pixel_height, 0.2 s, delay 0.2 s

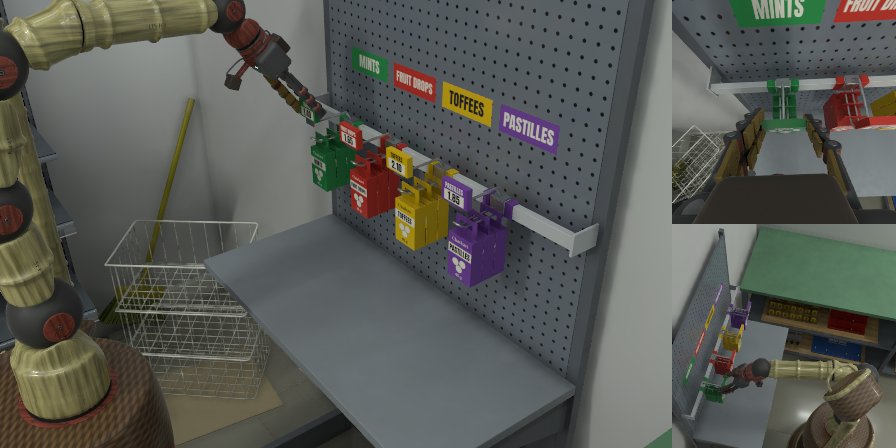R -76 532 1400, 50 80 34, 56 0 -83, 59. Base. Camera 924, -2 51 86, 100 4 0

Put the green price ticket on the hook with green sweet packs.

R308107385500500500494 B500500500
